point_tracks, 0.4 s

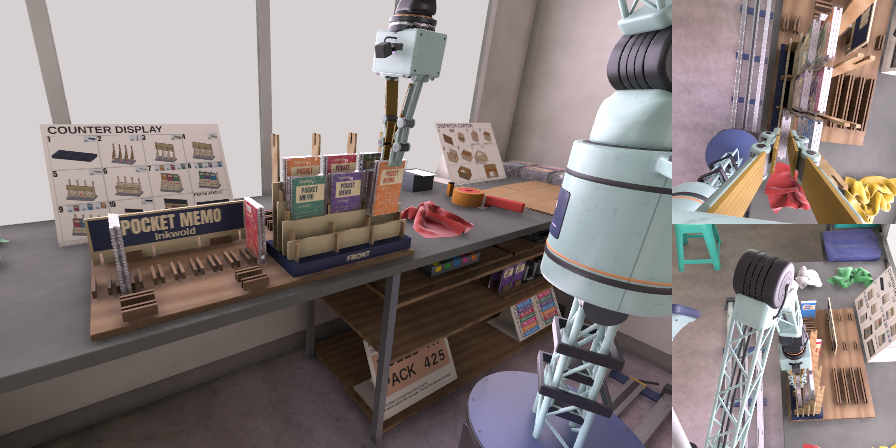R 125 -154 773, -9 91 41, -54 -39 75, 15. Base. Camera 354, 4 -94 -34
0: (400.2, 96.4, 0.724)
1: (396.5, 155.5, 0.760)
2: (386.1, 151.7, 0.786)
base: (0.000, 0.000, 0.000)

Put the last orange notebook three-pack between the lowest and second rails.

0: (399.6, 109.4, 0.730)
1: (394.7, 166.9, 0.770)
2: (385.2, 162.6, 0.794)
